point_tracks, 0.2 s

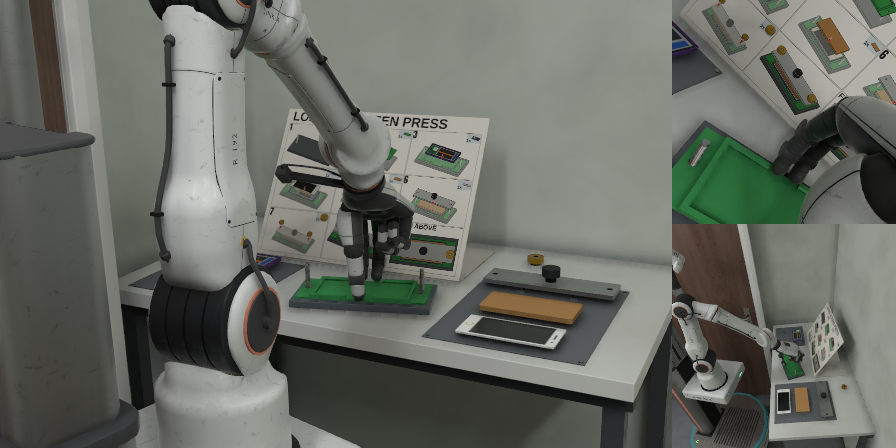R 46 91 1439, 2 96 29, 25 -28 93, 64, tips 20 25 177, 34 109 178, 9 113 178, -14 60 80, -31 59 73. Base. Camera 519, -3 -96 -27
0: (361.6, 208.1, 1.404)
1: (356.9, 287.0, 1.400)
2: (368.3, 269.6, 1.477)
3: (0.020, 0.025, 0.177)
4: (0.034, 0.109, 0.178)
5: (0.009, 0.113, 0.178)
6: (-0.014, 0.060, 0.080)
7: (-0.031, 0.059, 0.073)
base: (0.000, 0.000, 0.000)

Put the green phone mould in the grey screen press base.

0: (361.6, 207.9, 1.404)
1: (356.5, 287.5, 1.397)
2: (368.7, 269.0, 1.480)
3: (0.021, 0.019, 0.177)
4: (0.034, 0.114, 0.178)
5: (0.009, 0.114, 0.178)
6: (-0.014, 0.057, 0.092)
7: (-0.029, 0.055, 0.081)
